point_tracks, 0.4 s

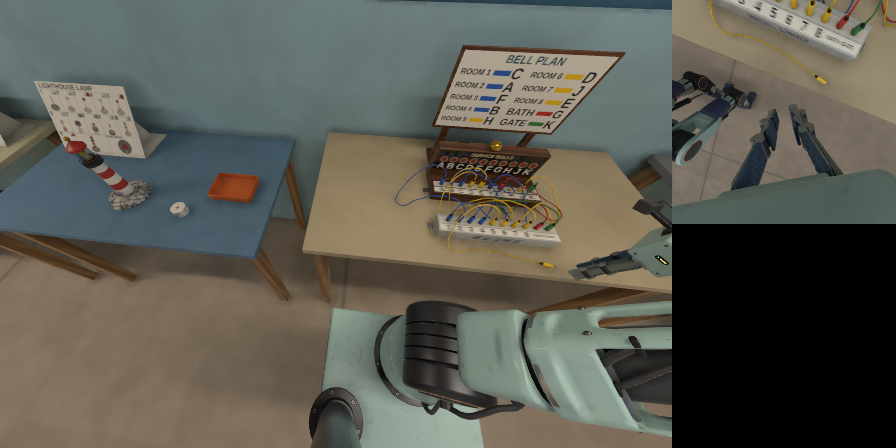R 600 111 539, -6 44 89, 87 -42 26, 22. Base. Camera 686, 0 -55 -84
0: (650.4, 252.8, 0.431)
1: (579.6, 273.1, 0.533)
2: (589.6, 265.0, 0.544)
base: (0.000, 0.000, 0.000)

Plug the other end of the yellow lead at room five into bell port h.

0: (630.5, 229.6, 0.466)
1: (595.9, 268.3, 0.540)
2: (598.2, 256.0, 0.558)
